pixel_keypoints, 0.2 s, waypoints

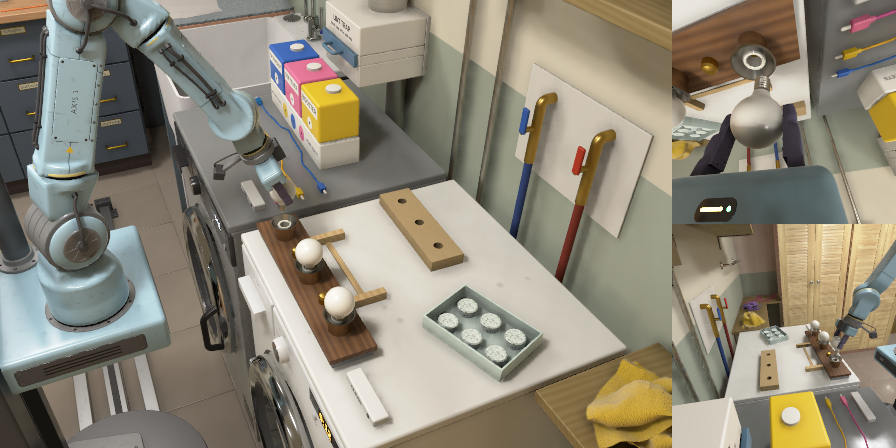R -118 -85 1310, 36 60 72, -35 -62 70, 52. Base. Camera 883, 0 -79 -61

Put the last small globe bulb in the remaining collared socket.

R416378505447453503438427501 B500500500
